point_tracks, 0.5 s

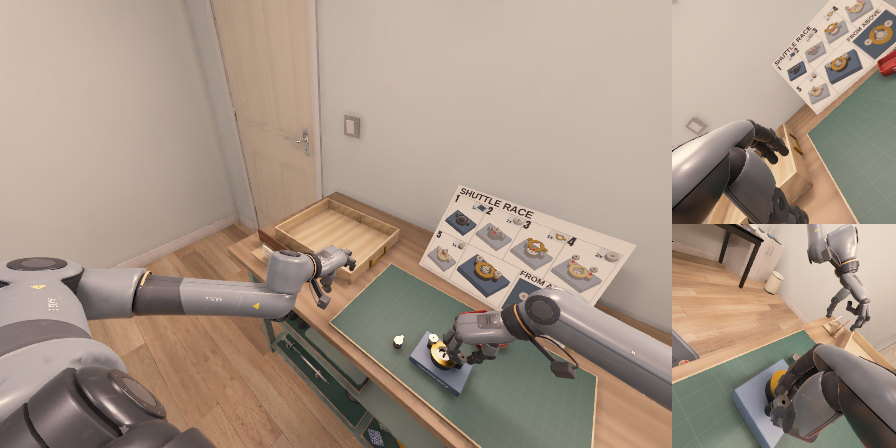R 283 294 563, 0 83 56, -93 -20 29, 11, tips 16 33 123, 25 61 124, 6 60 124, -13 42 57. L 7 143 692, 13 59 80, -64 67 -38, 69, tips 16 -4 124, 27 -89 125, 6 -89 125, -13 -40 67. Camera 1439, 0 -82 -57
0: (480.3, 323.2, 0.496)
1: (470.4, 358.6, 0.559)
2: (455.4, 353.7, 0.568)
3: (0.016, 0.033, 0.123)
4: (0.025, 0.061, 0.124)
5: (0.006, 0.060, 0.124)
6: (-0.013, 0.042, 0.057)
10: (331.4, 254.0, 0.596)
11: (327.1, 288.1, 0.675)
12: (347.9, 263.7, 0.709)
13: (0.016, -0.004, 0.124)
14: (0.027, -0.089, 0.125)
15: (0.006, -0.089, 0.125)
16: (-0.013, -0.040, 0.067)

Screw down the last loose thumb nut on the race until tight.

0: (480.6, 324.2, 0.494)
1: (466.7, 361.0, 0.554)
2: (458.9, 353.2, 0.569)
3: (0.019, 0.052, 0.116)
4: (0.024, 0.049, 0.121)
5: (0.006, 0.051, 0.120)
6: (-0.013, 0.042, 0.056)
10: (331.5, 254.0, 0.596)
11: (327.1, 288.2, 0.675)
12: (348.0, 263.7, 0.709)
14: (0.028, -0.090, 0.125)
16: (-0.013, -0.041, 0.066)
